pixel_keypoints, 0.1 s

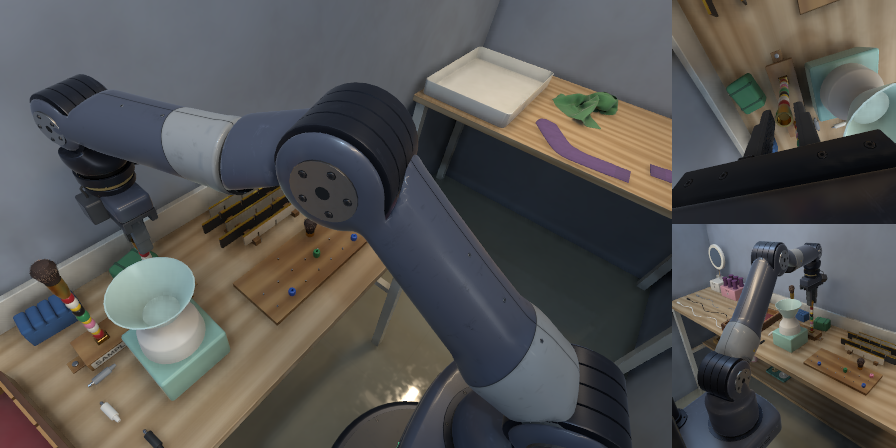R -315 24 587, -9 68 73, 76 52 -40, 27. Base. Camera 659, 8 -67 -73

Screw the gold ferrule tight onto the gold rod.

R276437500289517488316527512 B500500500
